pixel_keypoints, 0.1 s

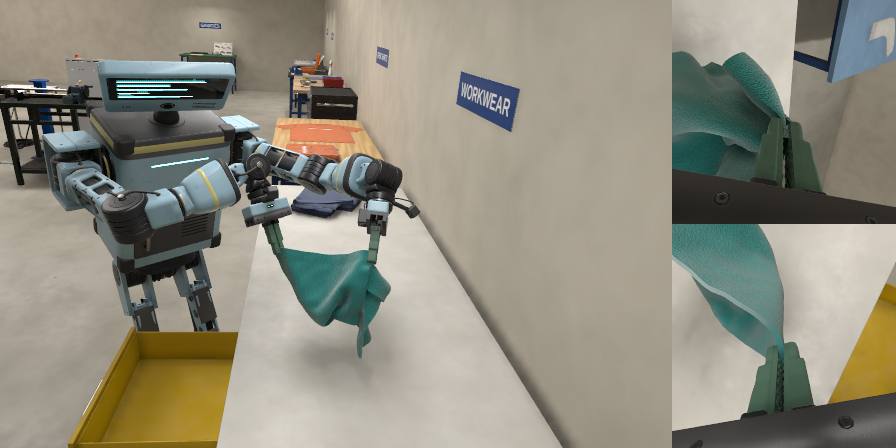R -145 62 1173, 29 96 1, -74 23 -64, 3. L 83 79 1076, -16 94 -31, -9 -33 -94, 5. Base. Camera 1614, 5 -92 -39

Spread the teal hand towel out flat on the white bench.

R428466499446532501437537497 L542476499535546502535549496 B500500500
